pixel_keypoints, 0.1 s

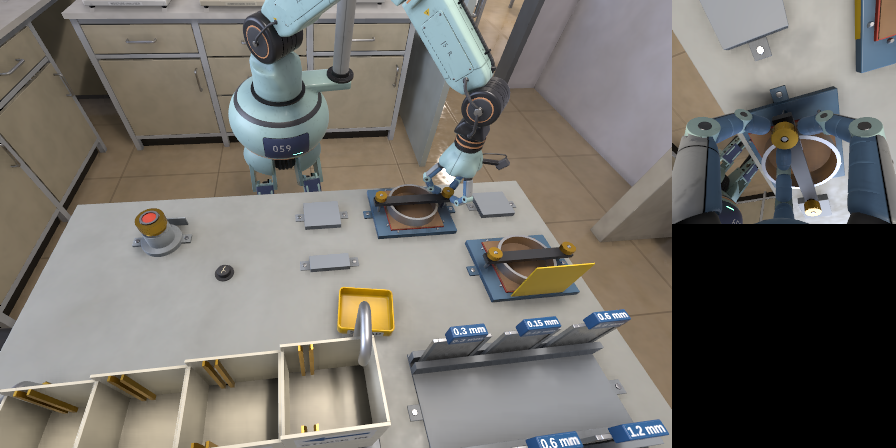R 280 -75 830, -4 64 77, -65 57 -51, 33, tips 0 -25 133, 21 13 133, -21 12 133. Base. Camera 1457, 4 -64 -76

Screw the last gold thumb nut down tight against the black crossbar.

R625398500609445501609464499t500500500i500500499m500500500
